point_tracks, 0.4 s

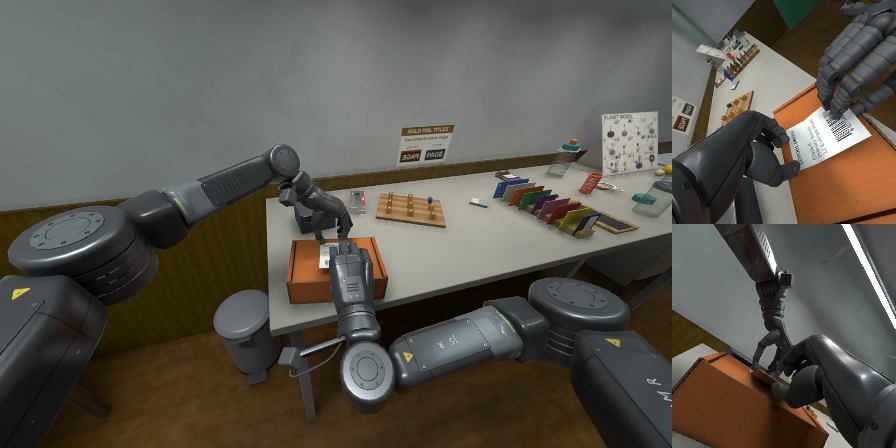R 3 83 478, -8 -8 99, -6 -99 -8, 18, tips 16 30 125, 21 63 125, 4 63 125, -12 64 122, -28 66 109. L -13 35 575, 1 82 57, -99 10 -12, 32, tips 20 -25 124, 21 -72 125, 3 -73 126, -12 -73 122, -28 -75 110. Base. Camera 446, 0 -82 -57
0: (343.1, 280.8, 0.358)
1: (337.1, 270.6, 0.479)
2: (336.0, 253.1, 0.476)
3: (0.016, 0.030, 0.125)
4: (0.021, 0.063, 0.125)
5: (0.004, 0.063, 0.125)
6: (-0.012, 0.064, 0.122)
7: (-0.028, 0.066, 0.109)
10: (328.8, 195.1, 0.507)
11: (320.0, 237.8, 0.572)
12: (340.2, 235.7, 0.579)
13: (0.020, -0.025, 0.124)
14: (0.021, -0.072, 0.125)
15: (0.003, -0.073, 0.126)
16: (-0.012, -0.073, 0.122)
17: (-0.028, -0.075, 0.110)
base: (0.000, 0.000, 0.000)

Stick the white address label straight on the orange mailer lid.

0: (343.3, 282.3, 0.355)
1: (337.2, 271.9, 0.476)
2: (336.1, 254.2, 0.473)
3: (0.015, 0.030, 0.124)
6: (-0.012, 0.063, 0.121)
10: (328.1, 197.7, 0.512)
11: (318.0, 240.0, 0.577)
12: (340.8, 237.5, 0.584)
13: (0.010, -0.018, 0.125)
14: (0.021, -0.073, 0.125)
17: (-0.028, -0.074, 0.110)
